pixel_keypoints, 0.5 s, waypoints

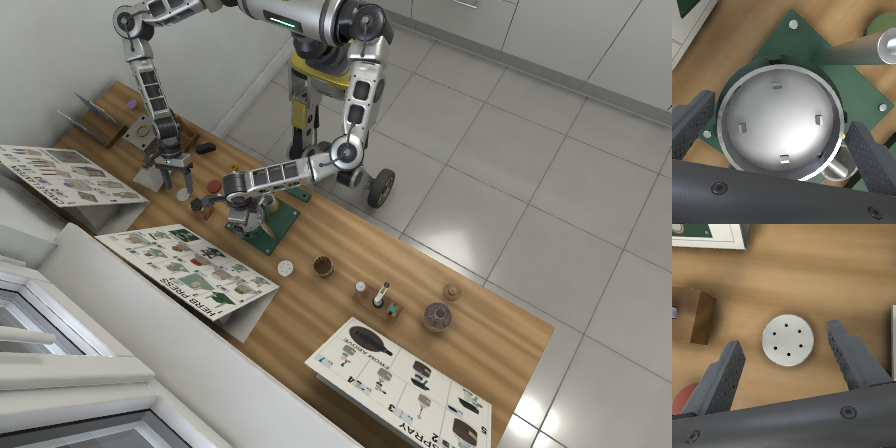R -527 -123 1291, -2 81 58, -96 -18 21, 70. L -274 -24 1158, -11 32 94, 11 -94 33, 110. Base. Camera 1128, -13 -35 -93

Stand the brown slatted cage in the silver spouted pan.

R336395500 L414454441415458441415507445 B500500500
